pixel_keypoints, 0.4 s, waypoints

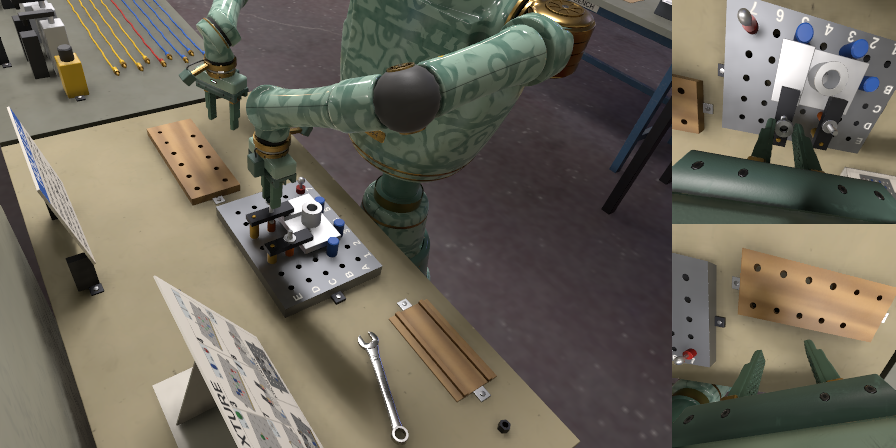R -264 -246 1201, -11 72 69, -85 -43 31, 56. L -132 -54 1047, -10 72 69, 54 62 -57, 24. Base. Camera 1681, 10 -71 -69

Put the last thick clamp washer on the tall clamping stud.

R385272500400351500375333500 L436392504439471506431455502 B500500500
